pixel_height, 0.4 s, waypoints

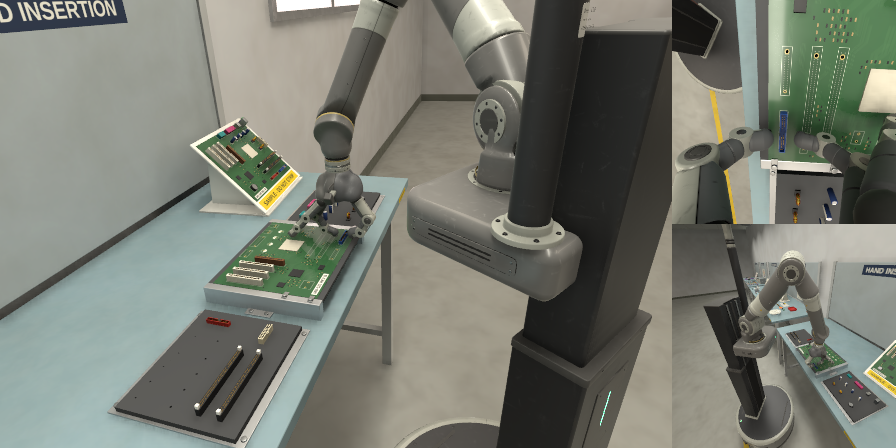R -12 524 979, 2 100 -1, -95 2 31, 24, tips 0 -25 158, 30 125 157, 0 23 160, -30 124 157. Base. Camera 575, -3 45 89, 100 6 0

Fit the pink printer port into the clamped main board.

R339225066500500500501t500500500i500500500m500500500r500500500 B500500500
